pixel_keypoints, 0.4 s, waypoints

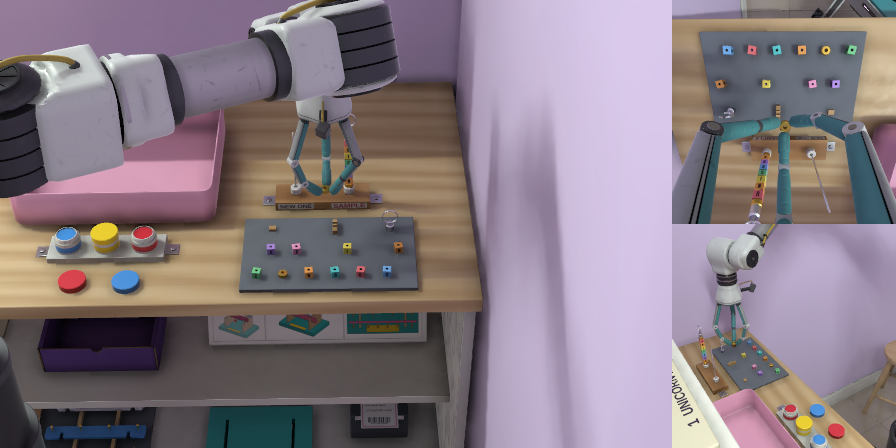R -15 -61 1774, 2 75 66, -86 -32 39, 13, tips 0 -12 199, 13 7 199, -11 6 199. Base. Camera 1231, -2 -75 -66

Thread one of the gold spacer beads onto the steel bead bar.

R454257515464356514449349513t500502499i498499499m502499499 B500500500
